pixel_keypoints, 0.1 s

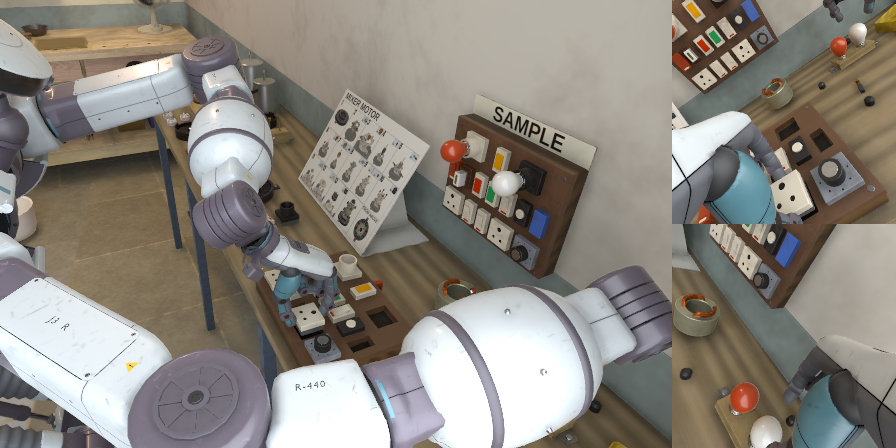R 352 224 734, -4 84 55, 56 -44 70, 32, tips 21 21 153, 21 94 155, 9 54 93. L -51 158 876, -3 84 54, -90 21 -39, 24, tips 21 -27 153, 22 -89 155, 9 -55 79. Camera 686, 4 -84 -54

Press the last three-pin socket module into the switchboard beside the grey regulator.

R757634500t500500500i500500500m500501500 L471550502463633505478626498t501486497i502515497m500500500
